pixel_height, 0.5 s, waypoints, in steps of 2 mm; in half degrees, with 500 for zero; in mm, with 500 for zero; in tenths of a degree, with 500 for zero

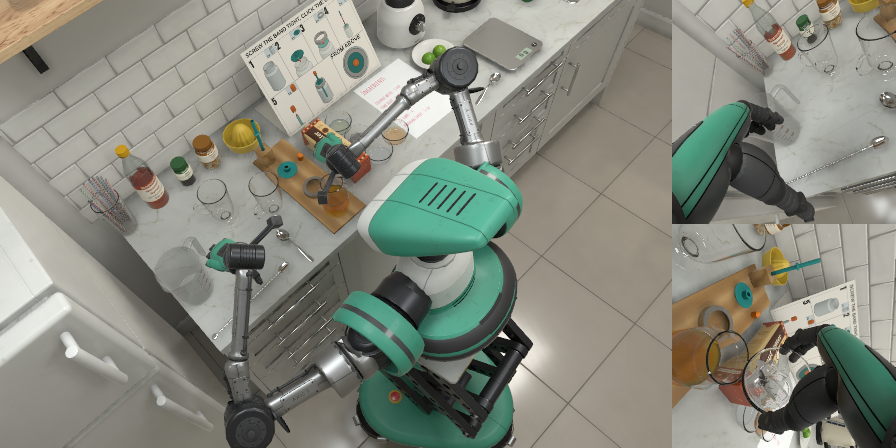R -131 1133 871, 32 85 43, -79 -1 61, 75, tips 15 2 125, 24 93 125, 6 91 125, -10 42 56, -22 42 51. L -361 1093 550, 0 100 0, 78 0 -62, 96, tips 15 12 123, 21 -106 124, 4 -106 125, -12 -107 122, -28 -104 102. Base. Camera 2229, -11 85 51, 99 12 0

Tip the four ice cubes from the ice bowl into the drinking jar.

R337161549519500485485t502528499i499483500m500487499r500500500l501500501 L240266568 B500500500
